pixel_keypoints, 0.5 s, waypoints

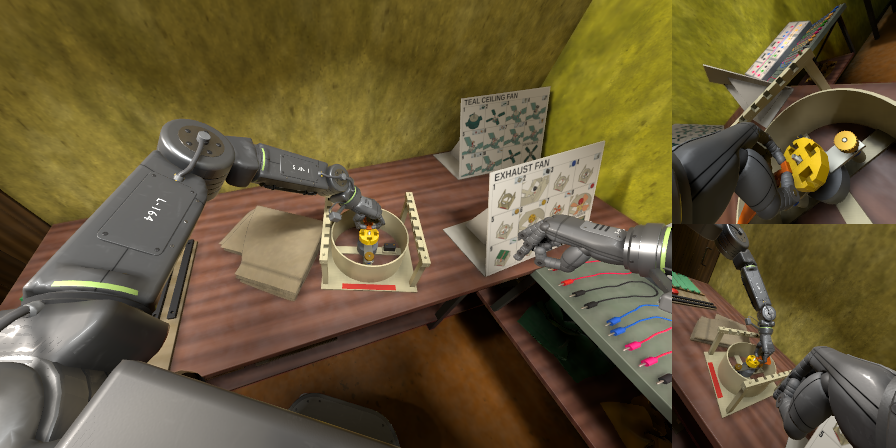R 309 54 392, -26 51 82, -51 -79 34, 0, tips 18 37 68, 14 40 105, 5 37 63, -9 34 55, -19 32 50. L 96 14 688, 7 63 77, -100 3 6, 5, tips 14 -27 90, 15 -50 91, 6 -38 52, -9 -36 47, -18 -35 43. Base. Head 14 49. Camera 1413, 0 -66 -75

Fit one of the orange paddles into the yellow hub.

R770489500t500500501i500500500m500500500r500500501l500500501 L534463502526507502537506501t500502500i500499500m500500500r500500500l500500500 B500500500
